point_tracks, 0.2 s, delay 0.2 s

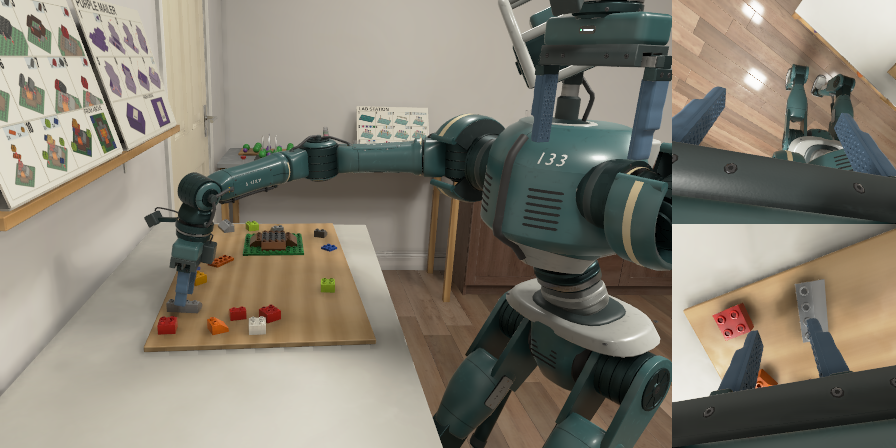R -295 135 1058, -21 93 30, 0 -30 95, 45. L 263 -90 571, -3 96 29, -46 -27 84, 110. Base. Camera 1310, 3 -96 -29
0: (192.0, 235.5, 1.023)
1: (179.1, 299.7, 1.027)
2: (187.9, 285.5, 1.089)
10: (605.0, 15.7, 0.536)
11: (537.3, 129.7, 0.625)
12: (643.7, 146.8, 0.516)
base: (0.000, 0.000, 0.000)

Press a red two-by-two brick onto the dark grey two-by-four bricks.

0: (179.8, 245.9, 0.977)
1: (166.7, 313.7, 0.977)
2: (171.3, 298.0, 1.038)
10: (605.2, 15.8, 0.535)
11: (537.4, 129.8, 0.625)
12: (643.8, 147.0, 0.516)
